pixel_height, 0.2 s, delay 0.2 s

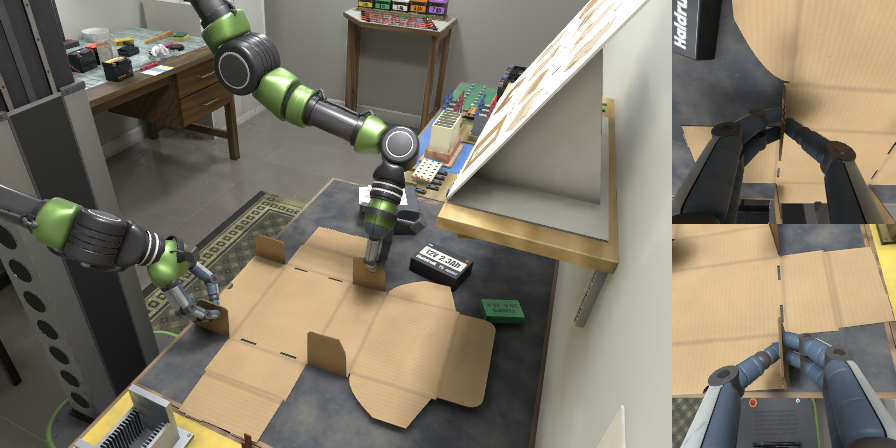R -209 633 638, 58 79 -21, -37 3 -93, 0, tips 0 -8 144, 12 6 146, -12 6 146. L 92 622 765, -5 100 -2, -38 -4 -92, 0, tips 0 6 145, 12 -8 146, -12 -8 146. Base. Camera 691, 1 57 82, 100 -3 0

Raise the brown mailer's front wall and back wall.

R221311063509500526500t500520488i500484491m500483491 L360257078486499463500t500478487i500518491m500518491 B500500500
